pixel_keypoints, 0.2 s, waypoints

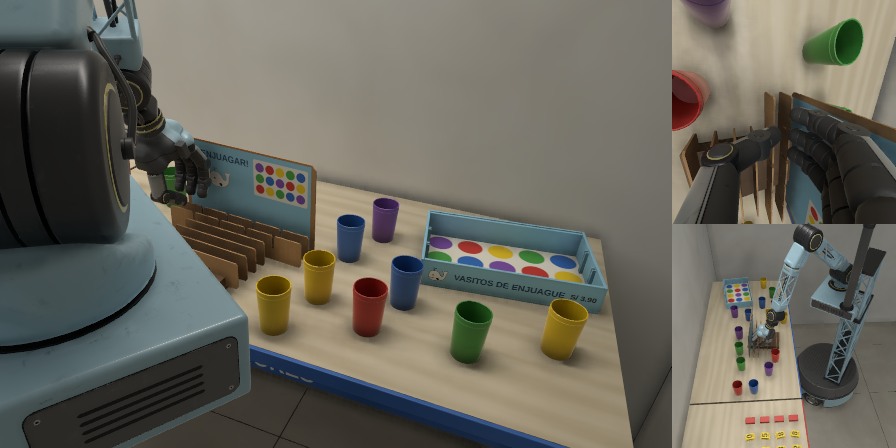R -320 -67 1070, 13 63 77, 41 -74 54, 9, tips 0 -16 174, 30 16 177, 0 16 177, -30 16 177. Base. Camera 584, 5 -87 -49

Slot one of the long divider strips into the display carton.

R328392502345463501354446504t500497502i500501501m500501501r500501501 B500500500
